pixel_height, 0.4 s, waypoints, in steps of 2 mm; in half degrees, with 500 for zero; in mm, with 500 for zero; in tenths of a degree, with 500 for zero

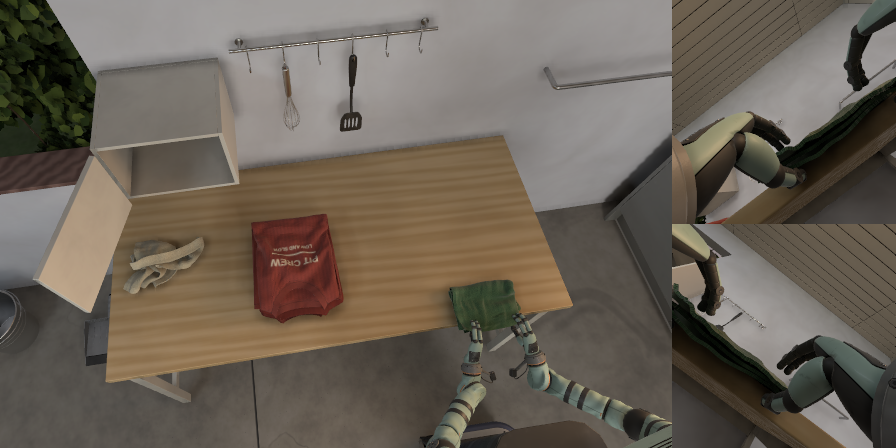R 597 1524 434, -36 24 90, -4 -97 24, 38, tips 13 13 105, 18 62 106, 4 65 105. L 458 1525 412, 6 24 97, 4 97 -24, 38, tips 13 -14 105, 17 -65 106, 3 -64 105. Base. Camera 2335, 0 89 46, 100 0 0

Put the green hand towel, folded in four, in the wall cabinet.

R513320407500500500485t500508500i500491500m500492500 L473326406500500500485t500492500i500509500m500508500 B500500500
